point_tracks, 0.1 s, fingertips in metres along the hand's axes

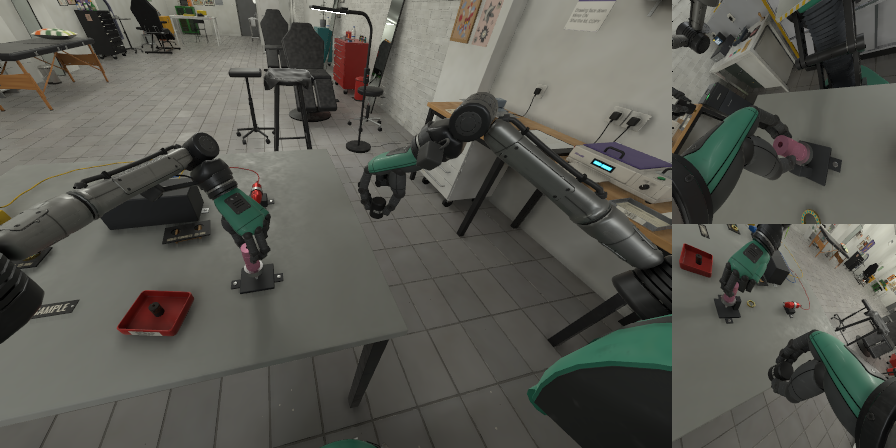R 87 -38 491, -4 74 67, -81 -41 41, 23, tips 16 28 124, 24 65 125, 7 66 125, -10 43 56, -22 42 51. L -188 62 523, -3 75 66, -82 -40 41, 22, tips 15 -27 124, 24 -65 125, 6 -64 125, -10 -42 56, -22 -42 51. Base. Head -20 34. Camera 1291, 5 -74 -67
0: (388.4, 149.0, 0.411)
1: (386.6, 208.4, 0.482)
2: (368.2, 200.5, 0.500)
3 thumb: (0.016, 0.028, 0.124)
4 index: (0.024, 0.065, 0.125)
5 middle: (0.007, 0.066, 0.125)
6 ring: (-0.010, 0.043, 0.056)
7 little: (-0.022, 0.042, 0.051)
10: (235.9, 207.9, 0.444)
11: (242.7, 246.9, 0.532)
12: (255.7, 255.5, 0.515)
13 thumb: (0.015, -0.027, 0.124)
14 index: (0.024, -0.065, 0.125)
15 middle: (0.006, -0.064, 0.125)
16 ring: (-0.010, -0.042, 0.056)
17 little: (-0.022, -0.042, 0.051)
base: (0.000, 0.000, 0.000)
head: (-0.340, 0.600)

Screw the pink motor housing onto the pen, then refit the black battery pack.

0: (388.5, 149.0, 0.411)
1: (383.4, 206.9, 0.486)
2: (371.4, 201.8, 0.497)
3 thumb: (0.016, 0.041, 0.120)
4 index: (0.023, 0.059, 0.124)
5 middle: (0.006, 0.059, 0.123)
10: (235.8, 207.5, 0.444)
11: (244.3, 248.2, 0.528)
12: (252.8, 253.6, 0.518)
13 thumb: (0.015, -0.036, 0.122)
14 index: (0.023, -0.060, 0.124)
15 middle: (0.006, -0.060, 0.124)
16 ring: (-0.010, -0.043, 0.056)
17 little: (-0.021, -0.041, 0.052)
